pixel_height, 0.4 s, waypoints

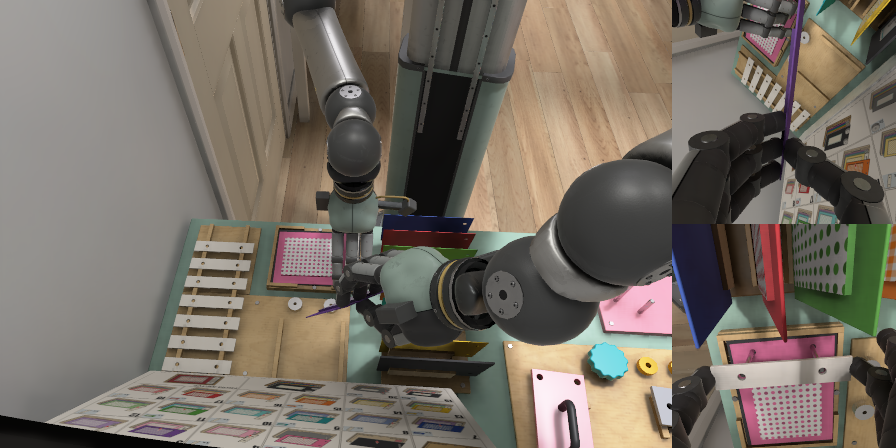R 18 720 465, 1 100 -1, -6 -1 -100, 104, tips 0 -63 145, 23 78 145, 0 58 147, -23 78 145. L 24 499 247, -49 79 36, 30 54 -78, 0, tips 0 7 144, 23 -6 146, 0 -7 146, -23 -7 146. Base. Camera 783, -1 82 58, 100 2 0

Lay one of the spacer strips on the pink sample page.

R352244056500501500485t500517502i500500500m500473500r500500500 L364299284500500500501t500486493i500509496m500507497r500508497 B500500500
